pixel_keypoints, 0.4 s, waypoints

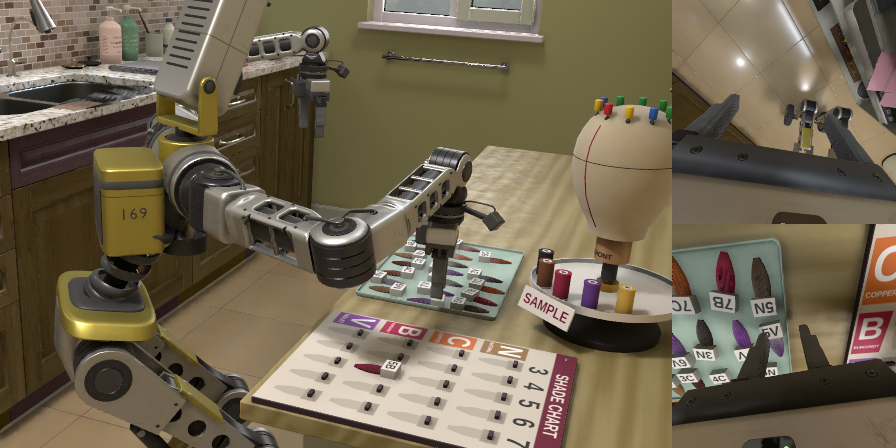R 176 106 1405, -5 95 30, -22 29 -93, 39. L -60 -233 1978, -5 95 31, 35 31 -89, 110. Base. Camera 568, 5 -95 -31

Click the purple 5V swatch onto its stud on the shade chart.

R609492514604580515601600512 L476281500 B500500500
